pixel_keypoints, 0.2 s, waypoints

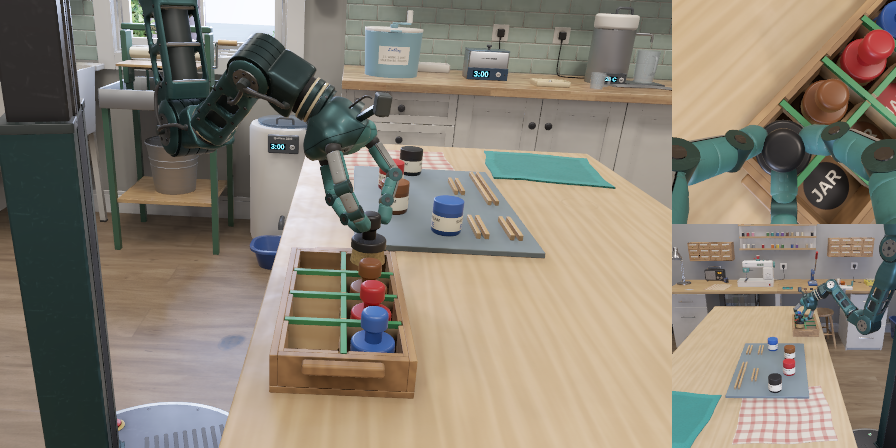R 40 -7 775, 32 95 -5, -94 31 -17, 22, tips 0 -21 153, 18 10 153, -15 8 152. Base. Camera 1251, 4 -93 -35

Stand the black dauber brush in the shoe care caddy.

R497383509539505508519516511t500511496i488489494m508494496 B500500500
